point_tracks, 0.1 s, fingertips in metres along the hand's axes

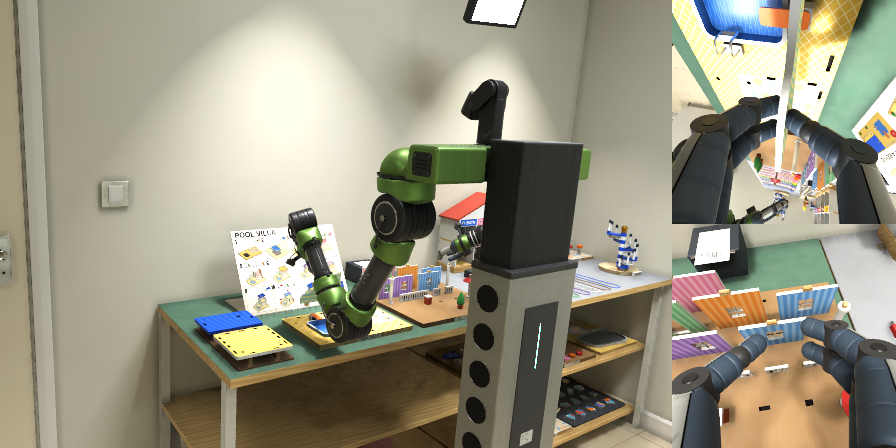R 418 123 2152, -40 44 80, 88 -6 48, 29, tips 0 -24 146, 12 22 147, -12 22 147. L -44 184 1841, 41 87 28, -49 -5 87, 0, tips 0 8 144, 12 -8 146, -12 -9 146. Base. Camera 680, 5 -98 -19
0: (463.2, 242.3, 2.056)
1: (439.7, 256.0, 2.140)
2: (449.8, 254.8, 2.163)
3 thumb: (0.000, -0.024, 0.146)
4 index: (0.012, 0.022, 0.147)
5 middle: (-0.012, 0.022, 0.147)
10: (305.9, 247.8, 1.807)
11: (320.1, 278.9, 1.850)
12: (323.0, 279.7, 1.832)
13 thumb: (0.000, 0.008, 0.144)
14 index: (0.012, -0.008, 0.146)
15 middle: (-0.012, -0.009, 0.146)
base: (0.000, 0.000, 0.000)

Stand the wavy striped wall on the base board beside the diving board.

0: (463.1, 242.3, 2.056)
1: (439.6, 256.0, 2.140)
2: (449.7, 254.8, 2.164)
4 index: (0.012, 0.023, 0.147)
5 middle: (-0.012, 0.023, 0.147)
10: (299.7, 255.1, 1.845)
11: (313.7, 285.4, 1.887)
12: (316.5, 286.3, 1.869)
13 thumb: (0.000, -0.020, 0.126)
14 index: (0.012, 0.018, 0.130)
15 middle: (-0.012, 0.018, 0.130)
